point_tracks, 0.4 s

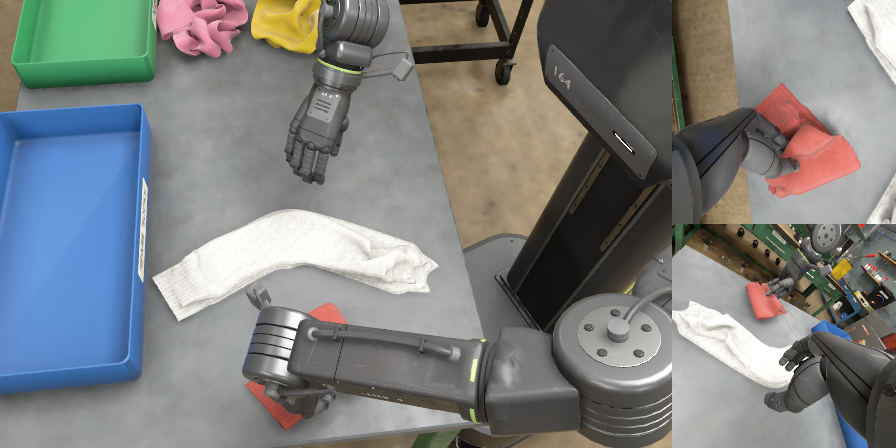R -14 -85 881, -3 52 85, -43 76 -49, 40, tips 13 13 104, 17 66 105, 4 66 106, -10 66 102, -23 68 92. L -20 179 795, 50 -6 86, 52 -78 -35, 7, tips 13 -25 106, 18 -45 106, 3 -44 106, -11 -41 103, -24 -41 92. Base. Camera 1626, 3 -53 -85
0: (326.8, 103.6, 0.779)
1: (334.1, 147.2, 0.896)
2: (315.4, 177.8, 0.867)
3: (0.013, 0.013, 0.104)
4: (0.017, 0.066, 0.105)
5: (0.004, 0.066, 0.106)
6: (-0.010, 0.066, 0.102)
7: (-0.023, 0.068, 0.092)
10: (261.7, 391.6, 0.691)
11: (324.4, 356.6, 0.790)
12: (313.6, 371.5, 0.800)
13: (0.013, -0.025, 0.106)
14: (0.018, -0.045, 0.106)
15: (0.003, -0.044, 0.106)
16: (-0.011, -0.041, 0.103)
17: (-0.024, -0.041, 0.092)
base: (0.000, 0.000, 0.000)

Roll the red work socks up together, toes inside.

0: (326.9, 103.6, 0.779)
1: (334.2, 147.1, 0.896)
2: (315.5, 177.8, 0.867)
3: (0.013, 0.012, 0.105)
10: (260.2, 389.2, 0.682)
11: (325.6, 352.1, 0.781)
12: (304.9, 379.7, 0.796)
13: (0.013, -0.019, 0.104)
14: (0.018, -0.061, 0.104)
15: (0.004, -0.060, 0.105)
16: (-0.010, -0.055, 0.102)
17: (-0.023, -0.059, 0.093)
